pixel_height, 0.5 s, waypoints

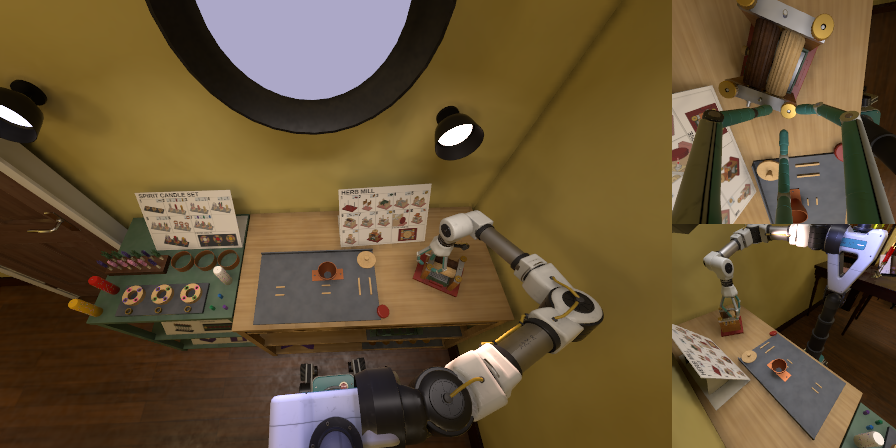R 385 1043 475, -1 100 1, -59 1 -81, 41, tips 0 -27 200, 23 13 200, -24 13 200. Base. Camera 1187, 0 84 54, 100 1 0

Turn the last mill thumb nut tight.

R429267124498434498488t500504500i498499499m503499499 B500500500
